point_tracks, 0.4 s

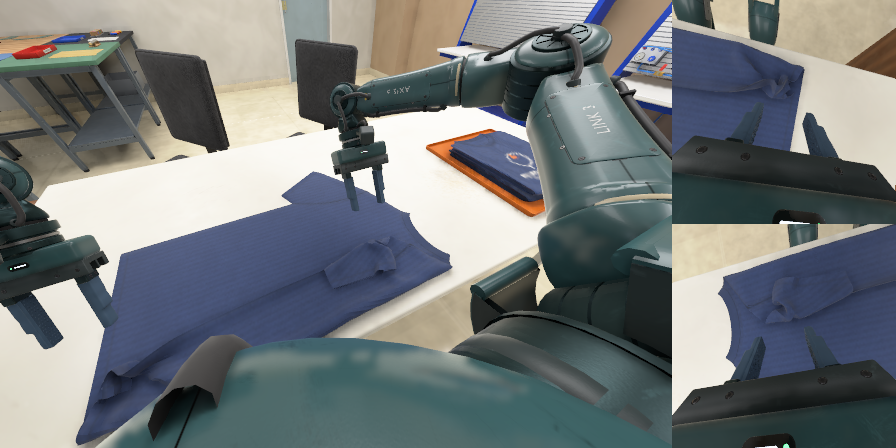R 72 -51 506, 22 94 26, -91 30 -29, 56. L -367 147 321, 23 94 27, -90 31 -30, 56. Base. Camera 431, 0 -69 -72
0: (356.5, 145.7, 0.474)
1: (381.1, 196.1, 0.517)
2: (352.0, 205.0, 0.494)
10: (28.8, 250.0, 0.289)
11: (44.7, 337.8, 0.310)
12: (110.6, 314.3, 0.332)
base: (0.000, 0.000, 0.000)

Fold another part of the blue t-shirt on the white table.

0: (351.2, 125.3, 0.465)
1: (370.8, 177.2, 0.530)
2: (342.0, 185.1, 0.508)
10: (12.3, 216.6, 0.281)
11: (44.6, 298.1, 0.325)
12: (107.7, 278.1, 0.347)
